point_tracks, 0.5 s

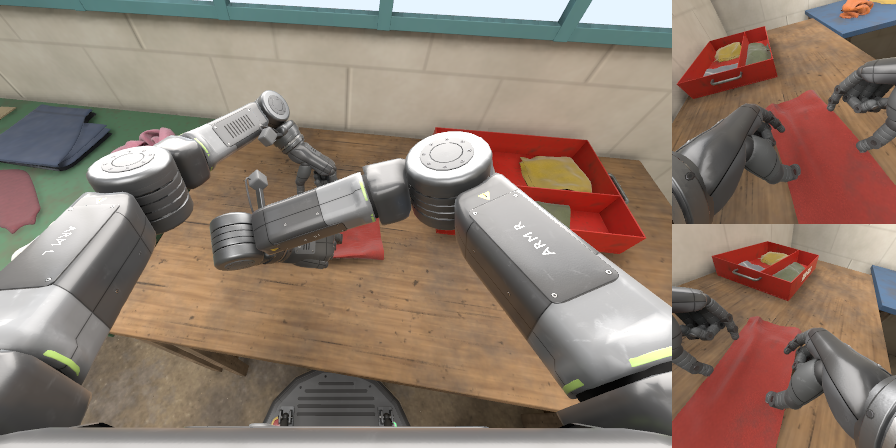R -39 37 603, 1 12 99, 100 1 -1, 47, tips 15 5 124, 15 89 125, 6 44 74, -10 40 66, -21 39 59. L -39 -55 667, 0 87 49, -100 -1 1, 39, tips 15 -10 124, 15 -84 126, 7 -44 74, -10 -40 66, -22 -39 59. Base. Head 0 52. Camera 1369, 0 -58 -82
0: (311.7, 235.6, 0.484)
1: (301.5, 239.9, 0.603)
2: (332.3, 240.2, 0.602)
3: (0.015, 0.005, 0.124)
4: (0.015, 0.089, 0.125)
5: (0.006, 0.044, 0.074)
6: (-0.010, 0.040, 0.066)
7: (-0.021, 0.039, 0.059)
10: (317.0, 150.3, 0.608)
11: (306.3, 200.2, 0.667)
12: (330.8, 200.3, 0.667)
13: (0.015, -0.010, 0.124)
14: (0.015, -0.084, 0.126)
15: (0.007, -0.044, 0.074)
16: (-0.010, -0.040, 0.066)
17: (-0.022, -0.039, 0.059)
base: (0.000, 0.000, 0.000)
head: (0.001, 0.908)

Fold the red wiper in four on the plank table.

0: (312.3, 238.9, 0.495)
1: (302.0, 242.0, 0.614)
2: (332.4, 242.3, 0.613)
3: (0.015, 0.004, 0.124)
10: (317.2, 150.2, 0.608)
11: (306.3, 200.1, 0.667)
12: (330.9, 200.2, 0.667)
17: (-0.021, -0.039, 0.058)
